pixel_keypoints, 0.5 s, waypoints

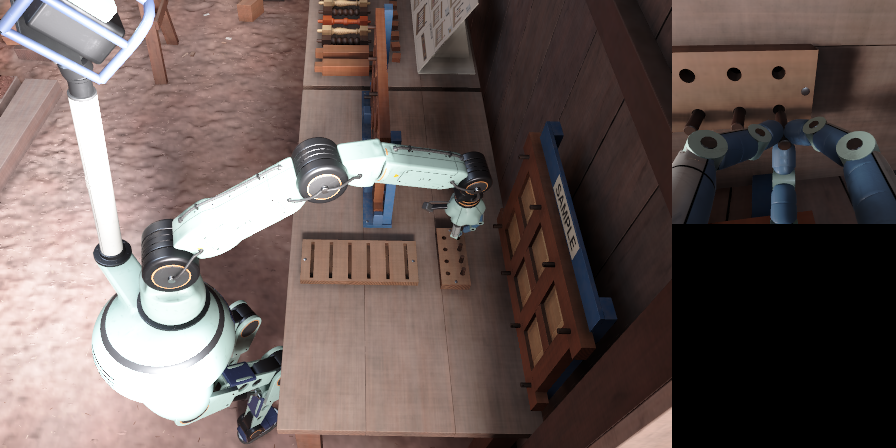R 318 11 1501, 9 48 87, 50 -78 38, 4, tips 0 -9 146, 8 4 146, -10 6 146. Base. Camera 1289, 0 -59 -81

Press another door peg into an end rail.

R604422448606488428606475438t500517489i477487483m523487483 B500500500
